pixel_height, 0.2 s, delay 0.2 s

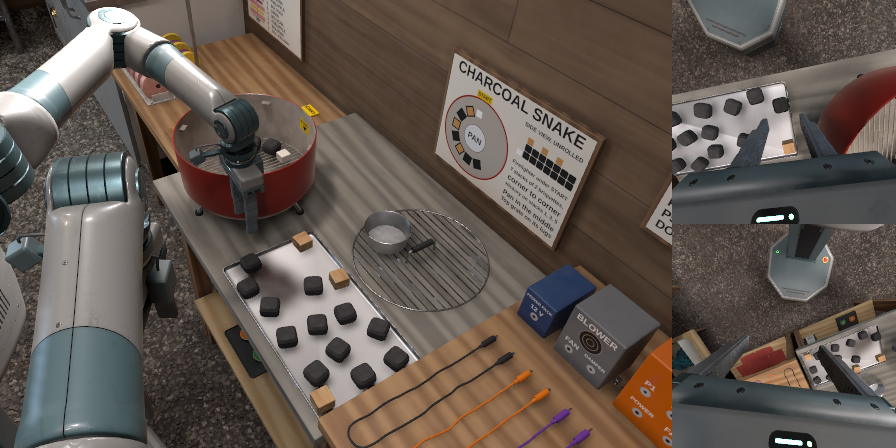R -200 592 372, 0 100 0, -1 0 100, 128. L -175 872 908, -1 100 1, -50 -1 87, 57. Base. Camera 1034, 2 70 72, 100 -3 0

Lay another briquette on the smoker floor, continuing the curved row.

R154355442500500500500 L248250064499489500500 B500500500
